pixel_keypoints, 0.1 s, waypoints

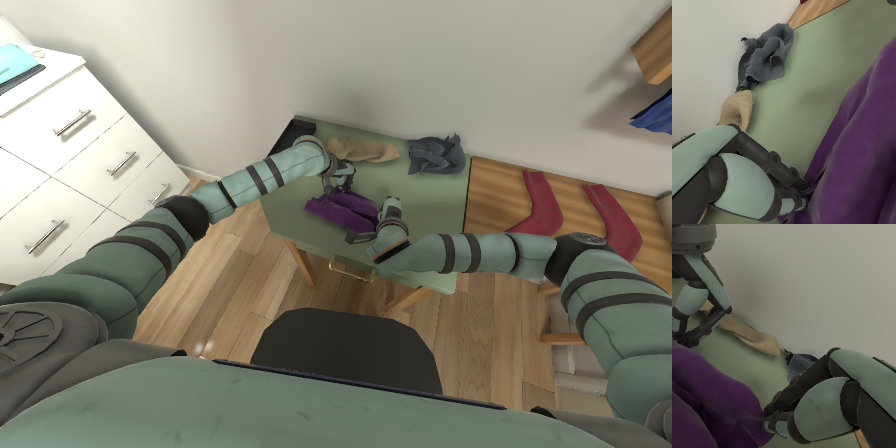R 124 -28 590, -1 8 100, 37 -93 8, 0, tips 12 34 105, 17 42 105, 3 42 105. L 30 -112 691, 6 52 85, -79 55 -27, 0, tips 13 -32 105, 21 -40 105, 4 -39 105. Base. Camera 1332, -2 -47 -88

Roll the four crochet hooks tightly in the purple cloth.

R558472500543490499547475500t503522490i499486494m501495497 L504398485505446487510440487t500484494i496511495m500504498
